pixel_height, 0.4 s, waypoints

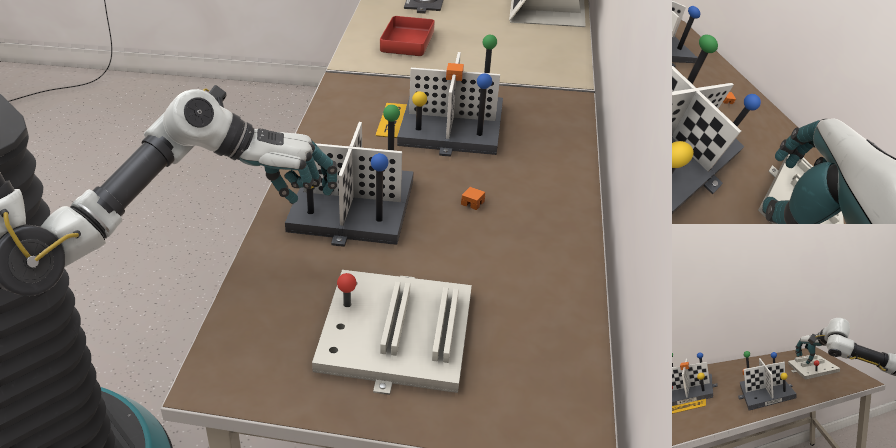R -62 755 1092, 33 94 2, 94 -33 4, 42, tips 15 18 124, 24 75 126, 6 75 126, -10 40 66, -21 39 59. Base. Camera 901, -2 60 80, 100 3 0

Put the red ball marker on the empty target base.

R337260104500529500501t500500500i500500500m500500500r500500500l500500500 B500500500
